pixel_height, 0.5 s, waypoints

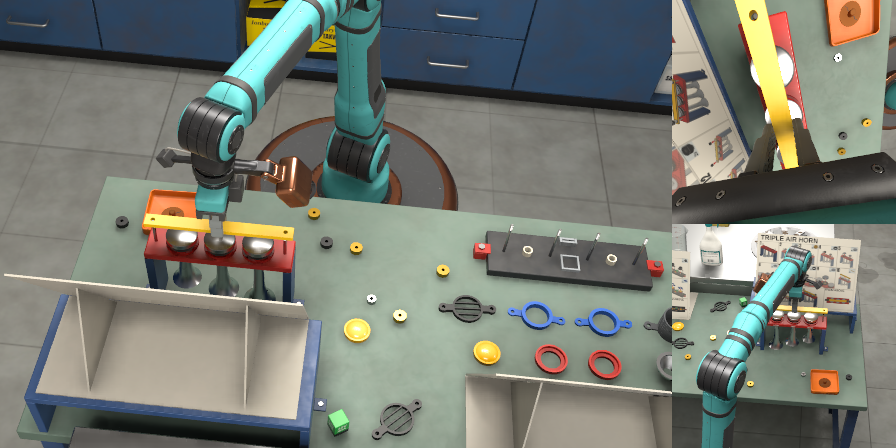R -143 1147 950, 0 100 0, 8 0 100, 23. Camera 1374, 4 77 64, 100 -5 0

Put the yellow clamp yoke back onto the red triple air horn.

R218227213500500500490
